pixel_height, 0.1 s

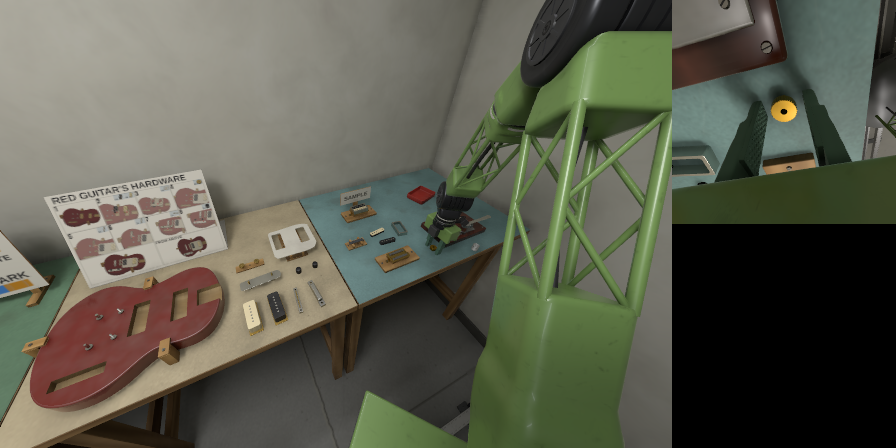R 370 634 586, 0 100 0, 42 0 -91, 40. Base. Camera 635, 0 65 76, 100 0 0

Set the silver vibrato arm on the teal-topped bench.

R432248005 B500500500
